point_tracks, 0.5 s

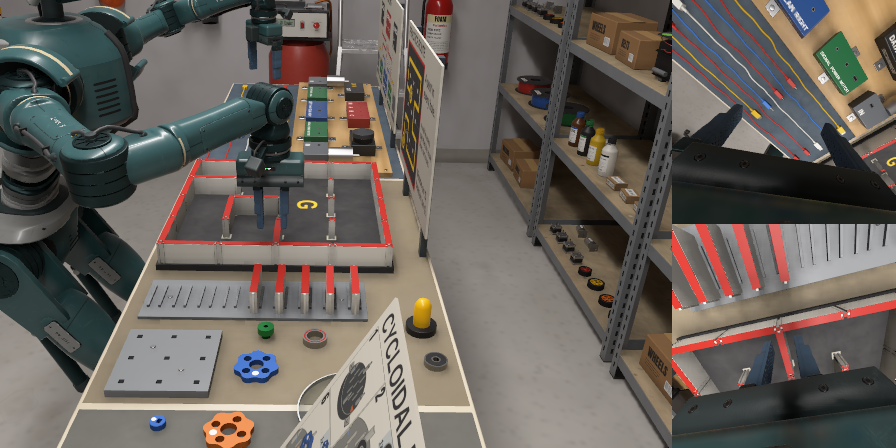R -111 -6 1145, -2 89 45, -100 -1 -3, 29. L -187 -406 1724, -3 89 45, 59 38 -72, 110. Base. Camera 1448, 3 -89 -45
0: (269.7, 154.8, 1.091)
1: (285.3, 219.7, 1.145)
2: (257.1, 219.4, 1.144)
10: (262.7, 21.2, 1.671)
11: (276.7, 73.7, 1.678)
12: (251.4, 63.4, 1.771)
base: (0.000, 0.000, 0.000)

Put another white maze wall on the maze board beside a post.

0: (254.9, 179.5, 1.002)
1: (272.5, 248.5, 1.057)
2: (241.9, 248.1, 1.056)
10: (262.7, 21.2, 1.670)
11: (276.7, 73.7, 1.678)
12: (251.4, 63.3, 1.771)
